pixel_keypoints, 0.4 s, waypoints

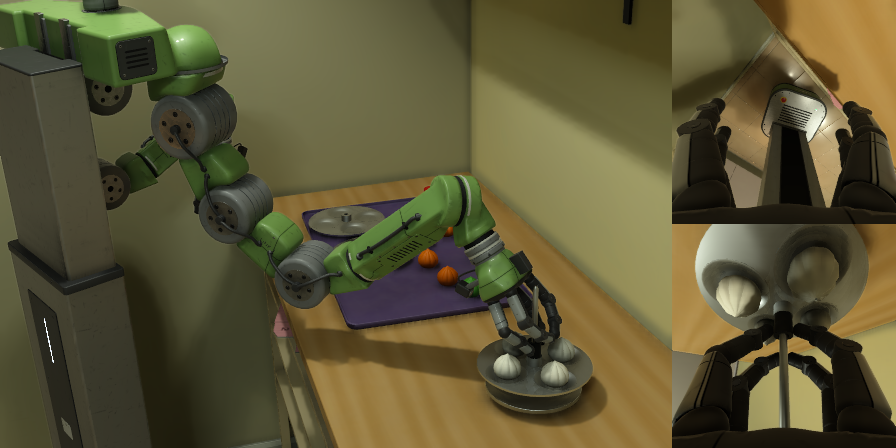R 319 177 1394, 54 84 -3, 58 -35 74, 20, tips 19 -18 147, 18 18 147, -18 9 143, -18 -8 144. L -256 -30 2106, 6 92 38, 83 17 -53, 126, tips 18 74 147, 18 -74 147, -18 -74 147, -18 74 147. Base. Camera 1663, -6 -92 -38

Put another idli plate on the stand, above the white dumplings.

R662571500697679497710658502t500495500i500504500m500513503r500485503 L385407500414487500367472500 B500500500
